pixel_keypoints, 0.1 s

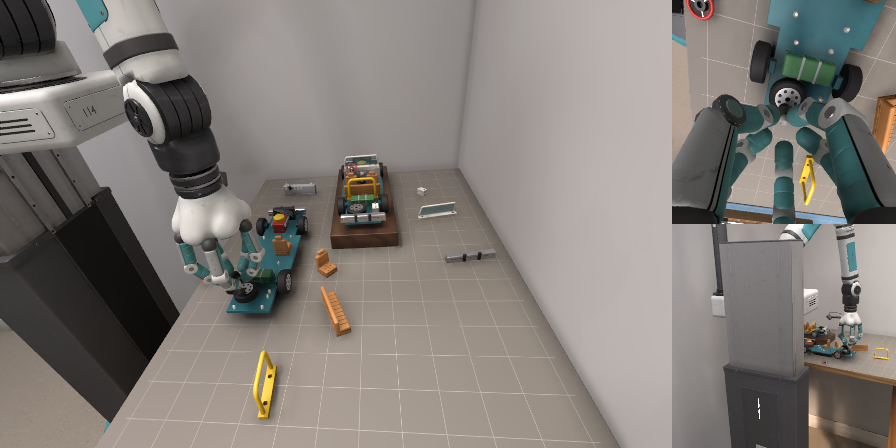R -162 77 493, 11 83 55, 70 33 -64, 24, tips 0 -19 146, 18 -6 146, 11 16 146, -12 17 146, -18 -6 146. Base. Camera 406, -11 -83 -55

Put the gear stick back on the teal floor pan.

R372474499392563496403579502t500500500i500500500m500500500r500500500l500500500 B500500500
